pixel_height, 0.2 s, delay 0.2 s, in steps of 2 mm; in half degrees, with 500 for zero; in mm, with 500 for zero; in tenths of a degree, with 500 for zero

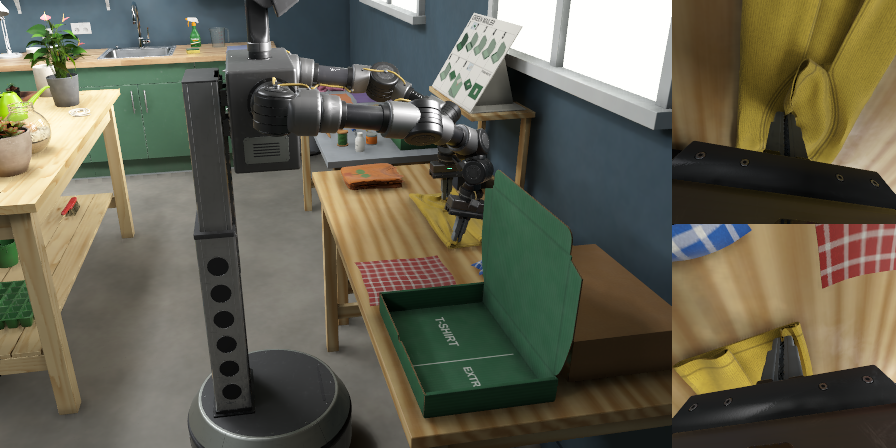R 338 808 1695, -24 97 -4, -96 -24 -15, 3. L 356 804 2013, 0 100 0, -99 0 -15, 3. Base. Camera 1658, -1 41 91, 100 2 0

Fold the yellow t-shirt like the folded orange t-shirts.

R458236425500500497505 L447194427501500494505
